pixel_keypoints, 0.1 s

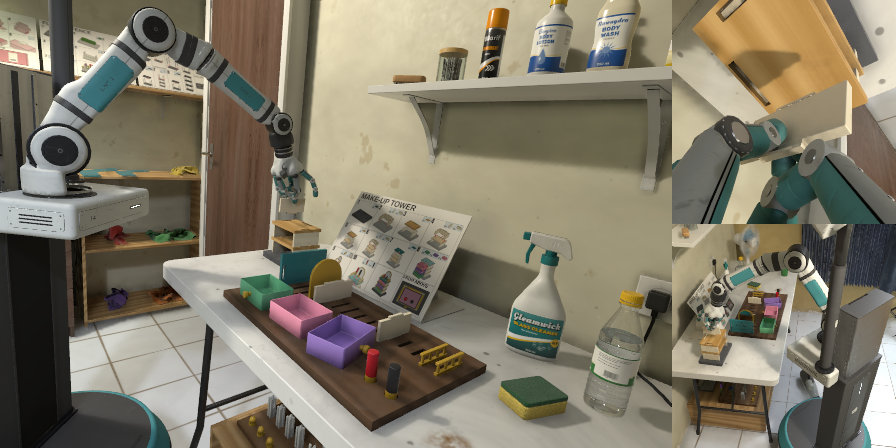R -147 -85 1315, 12 90 42, -61 -27 75, 7, tips 0 -11 147, -20 7 93, 7 9 147, -7 10 148, -76 -25 147. Base. Camera 1153, 10 -97 -20

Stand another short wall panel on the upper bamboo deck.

R446414525453464528451463522t500506497i500500501m497496498r503496498l499500500 B500500500
